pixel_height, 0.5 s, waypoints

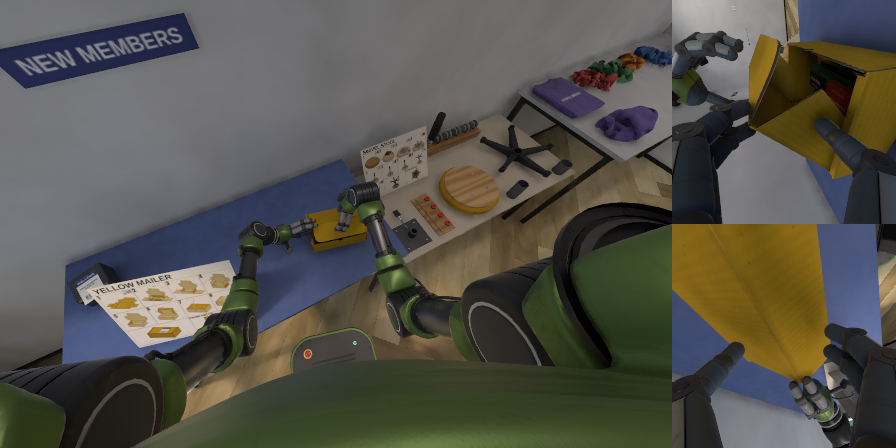R 14 807 475, -32 94 -11, -1 -12 -99, 80, tips 0 -49 145, 12 48 147, -12 48 147. L -99 848 458, 90 22 38, -27 96 8, 61, tips 0 40 145, 12 -41 147, -12 -35 146. Base. Camera 992, 0 87 49, 100 0 0

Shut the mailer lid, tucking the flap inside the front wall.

R339220172506503499485t500512499i500492499m500491499 L310227144500500500497t500499500i500506499m500501500 B500500500
